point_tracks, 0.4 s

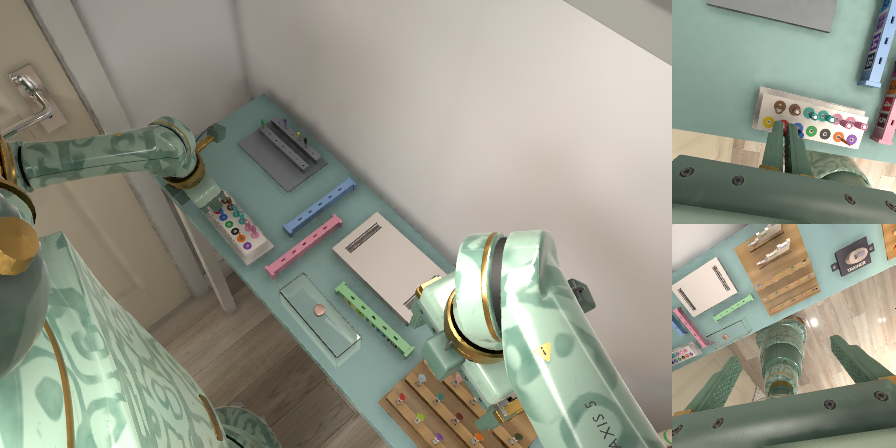R 122 149 568, -1 50 86, 48 76 -43, 110. L -231 -40 1028, 16 38 91, 64 66 -39, 5. Base. Camera 932, 1 -50 -87
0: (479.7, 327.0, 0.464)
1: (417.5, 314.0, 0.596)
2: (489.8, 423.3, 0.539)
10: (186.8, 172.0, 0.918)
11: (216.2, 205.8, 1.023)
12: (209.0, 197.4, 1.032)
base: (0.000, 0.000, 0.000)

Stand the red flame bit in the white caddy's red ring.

0: (479.8, 326.9, 0.464)
1: (417.7, 313.9, 0.596)
2: (489.9, 423.2, 0.540)
10: (188.1, 175.6, 0.927)
11: (217.2, 208.7, 1.031)
12: (210.0, 200.3, 1.041)
